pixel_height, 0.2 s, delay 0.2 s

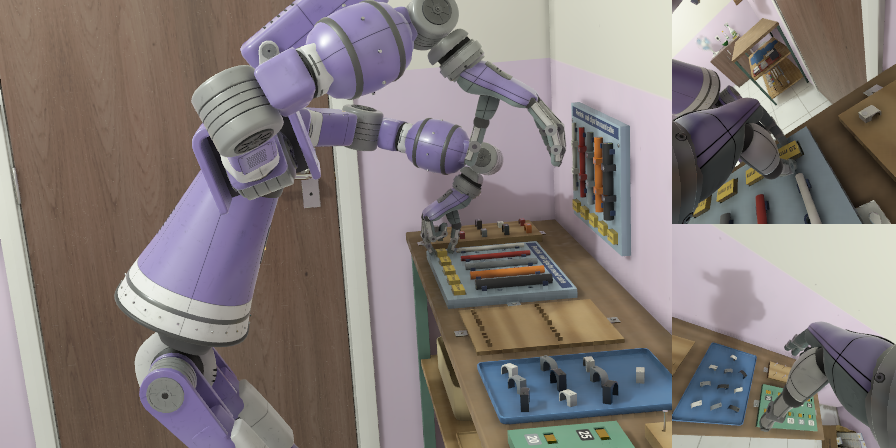R 224 267 1351, 0 100 0, 97 0 -26, 96, tips 15 -12 123, 21 106 124, 4 106 125, -13 107 122. L 183 611 2110, 0 100 0, 100 0 3, 14, tips 15 -26 125, 16 -67 126, 6 -44 69, -10 -41 61. Base. Camera 626, -2 25 97, 100 8 0

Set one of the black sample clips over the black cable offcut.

Rt500500500 L442231052500484500499t500500500i500501500m500500505r500501505 B500500500
